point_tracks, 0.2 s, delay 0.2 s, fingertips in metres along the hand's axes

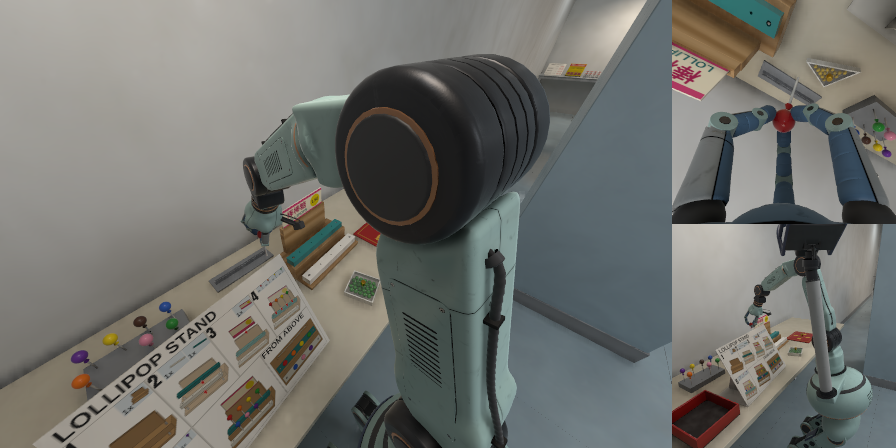R -208 28 642, -31 49 81, -67 50 -55, 21, tips 0 -19 146, 15 9 146, -16 9 146. Base. Camera 670, 0 -77 -63
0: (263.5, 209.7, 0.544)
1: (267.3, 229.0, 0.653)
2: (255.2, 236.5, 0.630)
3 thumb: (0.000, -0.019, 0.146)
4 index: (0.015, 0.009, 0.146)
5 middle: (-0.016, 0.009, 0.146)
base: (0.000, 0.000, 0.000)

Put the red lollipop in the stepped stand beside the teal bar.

0: (294.0, 205.1, 0.604)
1: (293.2, 223.8, 0.711)
2: (286.1, 227.5, 0.699)
3 thumb: (0.000, -0.009, 0.141)
4 index: (0.002, 0.001, 0.139)
5 middle: (-0.004, 0.001, 0.140)
